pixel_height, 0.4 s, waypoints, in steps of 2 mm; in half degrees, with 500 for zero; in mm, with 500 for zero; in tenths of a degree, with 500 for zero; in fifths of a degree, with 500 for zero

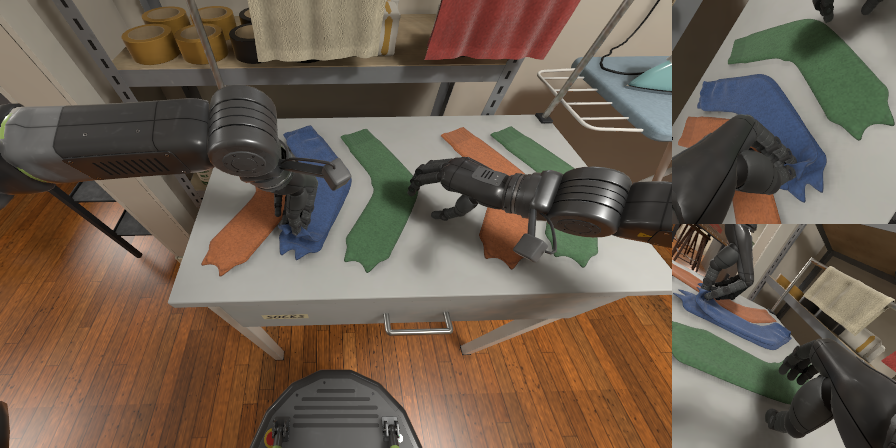R 171 388 319, -35 89 29, -68 -45 58, 47, tips 15 16 125, 21 78 125, 4 78 125, -12 78 122, -28 80 110. L -68 392 268, -12 95 -28, -36 -30 -88, 0, tips 15 -40 125, 23 -52 126, 5 -50 125, -13 -47 122, -28 -49 109. Base. Head 0 46. Camera 1251, 0 82 57, 100 0 0

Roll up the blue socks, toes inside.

R425201432t500500500i500501500m500500500r500499500l500500500 L296231427522500491501t505464481i496523489m500510495r500499500l500500500 B500500500
